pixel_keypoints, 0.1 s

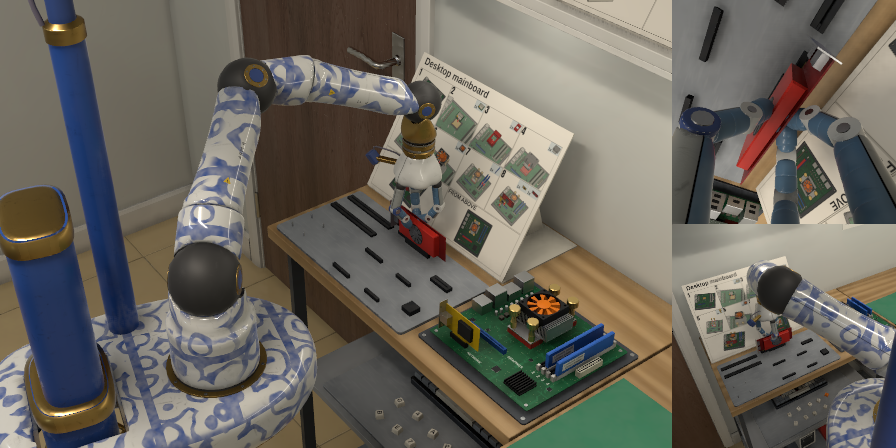R 152 -11 2001, 1 81 58, 82 -34 46, 7, tips 0 -18 146, 3 6 145, -7 7 142. Base. Camera 1212, -4 -82 -57

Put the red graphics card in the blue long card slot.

R580405498569491496588479500t500530481i470478469m525482476 B500500500
